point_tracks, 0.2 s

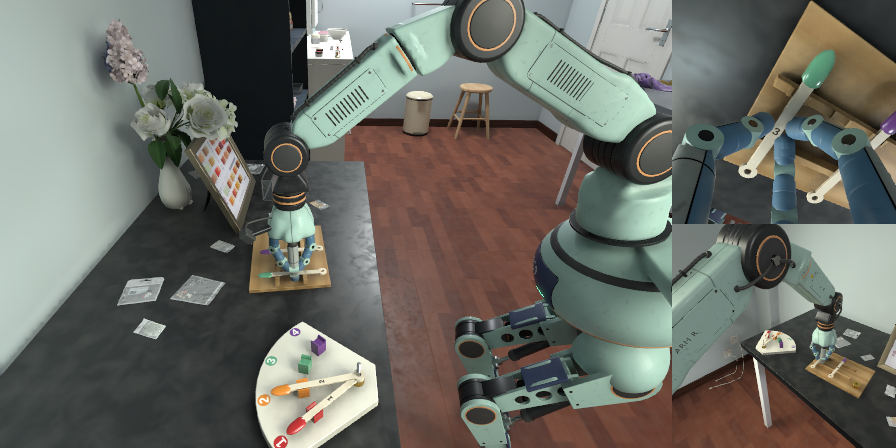R -84 89 776, -1 85 53, -13 -53 84, 9, tips 0 -18 148, 9 5 147, -8 5 146. Base. Camera 1256, 1 -85 -53
0: (289.6, 216.2, 0.712)
1: (293.3, 272.0, 0.764)
2: (292.7, 263.0, 0.788)
3: (0.000, -0.018, 0.148)
4: (0.009, 0.005, 0.147)
5: (-0.008, 0.005, 0.146)
base: (0.000, 0.000, 0.000)

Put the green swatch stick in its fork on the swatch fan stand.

0: (289.6, 216.2, 0.712)
1: (293.3, 271.3, 0.766)
2: (292.7, 263.6, 0.787)
3: (0.000, -0.013, 0.146)
4: (0.009, 0.003, 0.147)
5: (-0.007, 0.004, 0.146)
